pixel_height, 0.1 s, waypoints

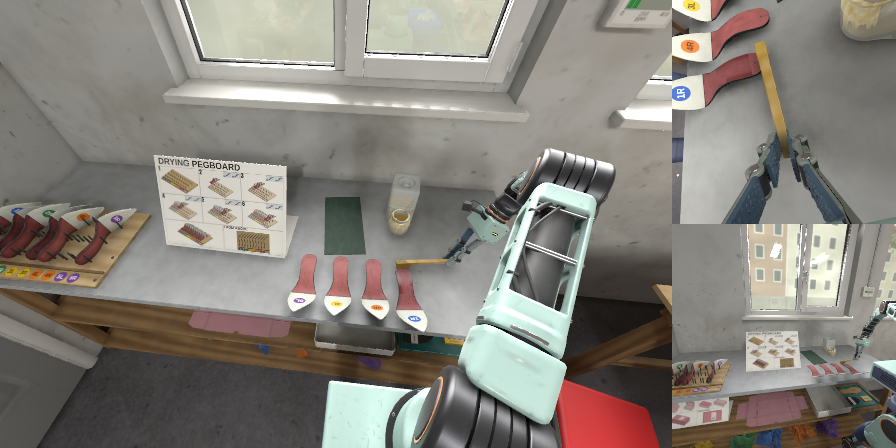R 364 725 490, -46 86 -19, 1 22 98, 13. Base. Head 6 49. Camera 763, 0 75 66, 100 0 0

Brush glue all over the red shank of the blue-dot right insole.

R454268053501500500497 B500500500 E499500
